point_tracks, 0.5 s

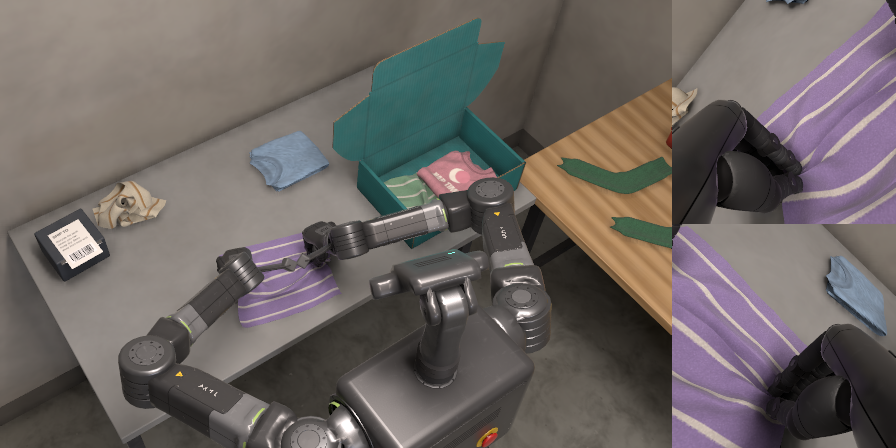R -47 81 1864, -4 59 81, -53 -70 48, 0, tips 15 38 124, 21 50 126, 3 49 127, -12 47 122, -28 48 109. L -206 131 1820, -3 59 81, 24 79 -57, 0, tips 16 -37 125, 22 -50 126, 3 -49 126, -13 -47 122, -28 -49 109. Base. Camera 1560, 3 -60 -80
0: (315.7, 227.8, 1.767)
1: (316.9, 261.1, 1.859)
2: (312.5, 254.9, 1.869)
3: (0.015, 0.038, 0.124)
4: (0.021, 0.050, 0.126)
5: (0.003, 0.049, 0.127)
6: (-0.012, 0.047, 0.122)
7: (-0.028, 0.048, 0.109)
10: (241.2, 251.0, 1.723)
11: (245.3, 284.3, 1.814)
12: (243.7, 277.0, 1.825)
13: (0.016, -0.037, 0.125)
14: (0.022, -0.050, 0.126)
15: (0.003, -0.049, 0.126)
16: (-0.013, -0.047, 0.122)
17: (-0.028, -0.049, 0.109)
base: (0.000, 0.000, 0.000)

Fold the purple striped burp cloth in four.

0: (315.5, 212.3, 1.724)
1: (316.3, 246.4, 1.818)
2: (311.7, 240.1, 1.827)
3: (0.022, 0.083, 0.096)
4: (0.019, 0.026, 0.112)
5: (0.006, 0.033, 0.117)
10: (238.8, 236.5, 1.678)
11: (242.7, 270.4, 1.771)
12: (241.1, 262.9, 1.782)
13: (0.022, -0.086, 0.095)
14: (0.017, -0.023, 0.110)
15: (0.006, -0.034, 0.117)
